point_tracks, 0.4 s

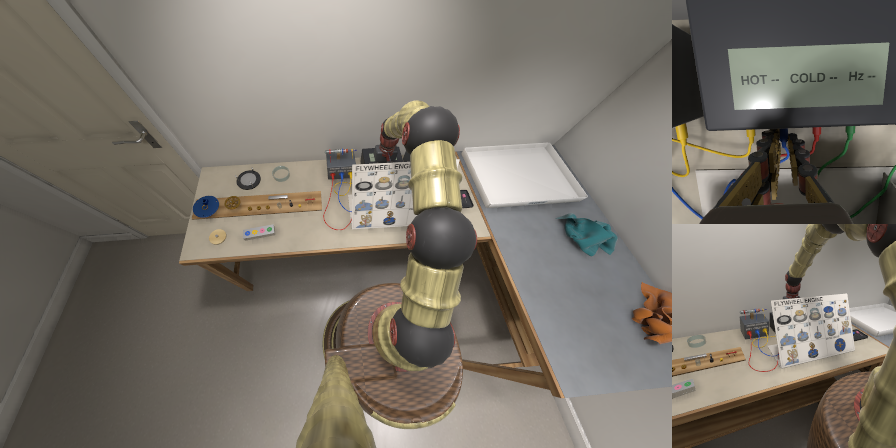R 214 -239 1103, 0 46 89, 100 -8 4, 10. Base. Camera 928, 0 -45 -89
0: (383.2, 156.9, 0.996)
1: (375.5, 174.7, 1.102)
2: (381.5, 174.2, 1.104)
base: (0.000, 0.000, 0.000)

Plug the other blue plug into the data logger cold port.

0: (382.8, 154.3, 0.998)
1: (376.1, 172.0, 1.105)
2: (380.1, 171.7, 1.106)
